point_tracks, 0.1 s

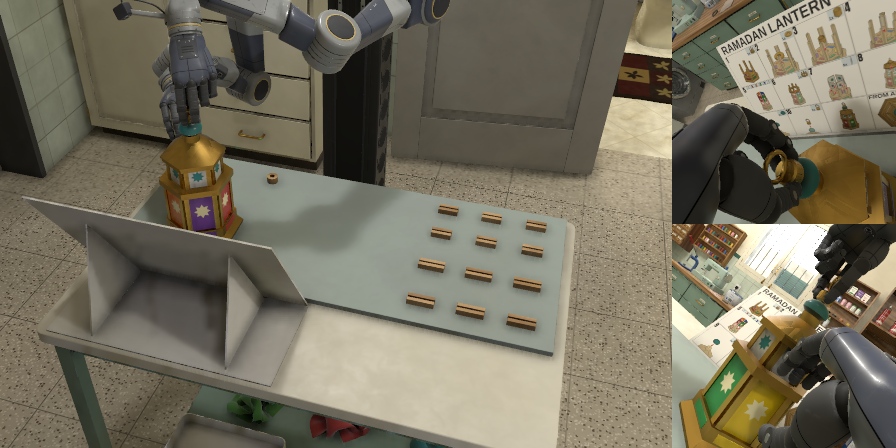R -288 -164 1525, 18 98 -7, 19 -10 -98, 50, tips 14 15 124, 21 79 125, 4 79 125, -12 80 122, -27 82 109. L -268 -200 1360, -1 78 63, -25 -61 75, 15, tips 15 -33 123, 24 -63 125, 6 -62 123, -10 -40 64, -21 -39 57. Base. Camera 1813, 1 -78 -63
0: (184.1, 85.5, 1.534)
1: (193.7, 146.0, 1.559)
2: (193.9, 138.8, 1.491)
3: (0.014, 0.015, 0.124)
4: (0.021, 0.079, 0.125)
5: (0.004, 0.079, 0.125)
6: (-0.012, 0.080, 0.122)
7: (-0.027, 0.082, 0.109)
10: (179.5, 52.0, 1.285)
11: (186.7, 108.2, 1.373)
12: (188.6, 117.7, 1.347)
13: (0.015, -0.033, 0.123)
14: (0.024, -0.063, 0.125)
15: (0.006, -0.062, 0.123)
16: (-0.010, -0.040, 0.064)
17: (-0.021, -0.039, 0.057)
base: (0.000, 0.000, 0.000)

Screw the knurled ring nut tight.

0: (184.2, 85.5, 1.533)
1: (193.7, 146.0, 1.559)
2: (194.0, 138.8, 1.491)
3: (0.015, 0.014, 0.124)
10: (179.5, 51.9, 1.284)
11: (189.0, 110.1, 1.367)
12: (186.5, 115.7, 1.351)
13: (0.018, -0.057, 0.114)
14: (0.021, -0.046, 0.119)
15: (0.005, -0.052, 0.119)
16: (-0.010, -0.040, 0.061)
17: (-0.020, -0.039, 0.055)
